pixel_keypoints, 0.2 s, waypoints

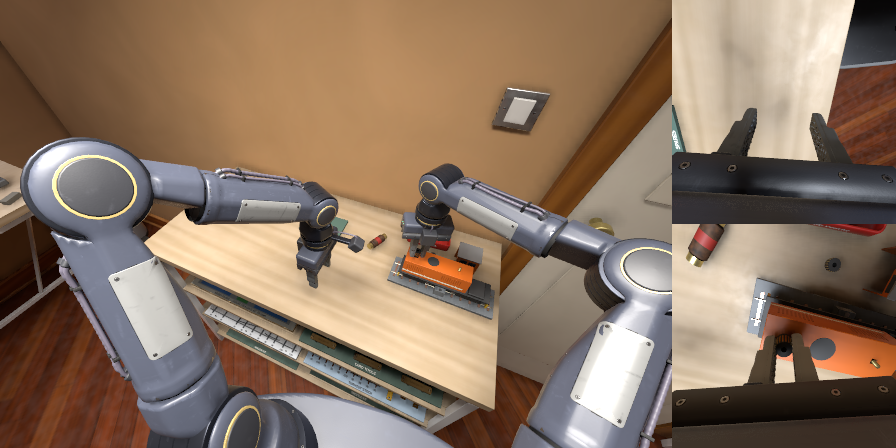R 214 73 719, 0 69 72, 100 6 -6, 16. L -39 119 672, 0 69 72, -42 65 -63, 57. Base. Camera 683, 0 -69 -72

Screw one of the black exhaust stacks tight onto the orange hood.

R591492500575539501586542499 L481523500 B500500500
